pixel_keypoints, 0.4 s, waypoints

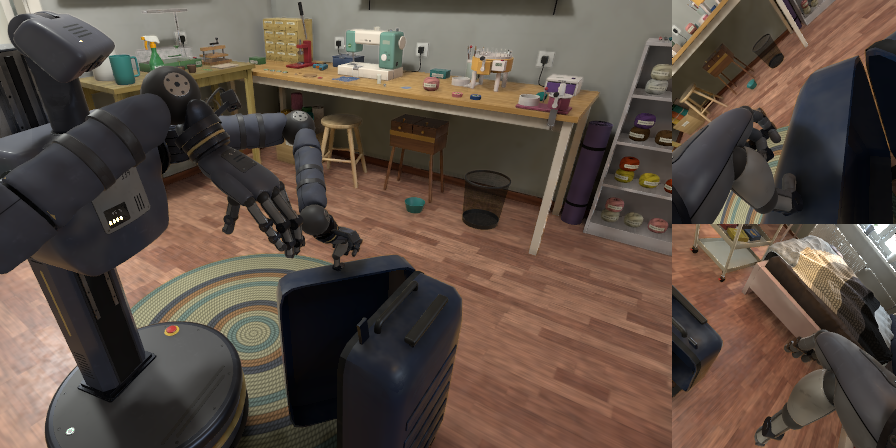R -109 15 615, 1 87 49, 93 18 -33, 96, tips 15 -12 123, 21 106 124, 4 106 125, -13 107 122, -28 104 102. L 33 106 1152, 6 83 55, -58 48 -66, 27, tips 16 -18 107, 16 -75 107, 6 -44 74, -10 -40 66, -21 -39 59. Camera 1268, -1 -87 -49

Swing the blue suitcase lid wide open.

R418400501394503500462526501 L516479573512538569523523571t500501501i500500500m500500500r500500500l500499500
